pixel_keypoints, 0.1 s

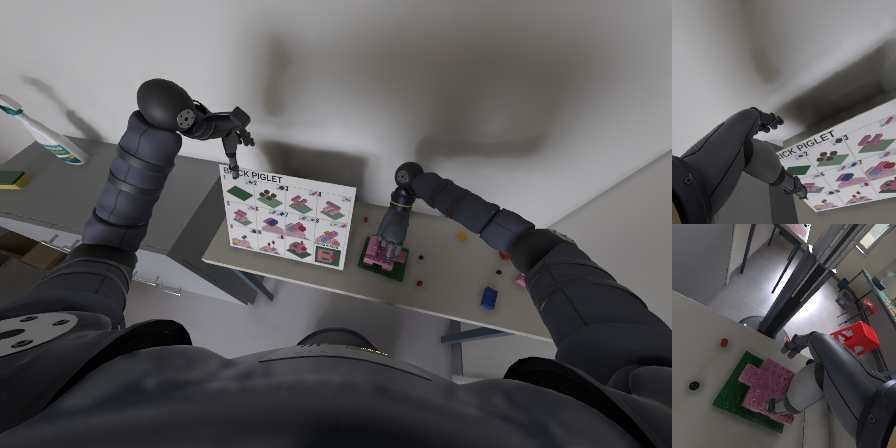R 180 68 692, 7 53 85, -36 80 -47, 76, tips 15 1 124, 24 92 125, 6 92 125, -10 41 65, -21 39 59. L -237 -169 569, 0 52 85, -9 85 -52, 96, tips 15 12 123, 21 -106 124, 4 -106 125, -13 -107 122, -28 -104 102. Base. Camera 1508, 0 -52 -85

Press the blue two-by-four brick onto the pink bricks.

R586513485578521491571564484t500500500i500500500m500500500r500499500l501500501 L386333500 B500500500
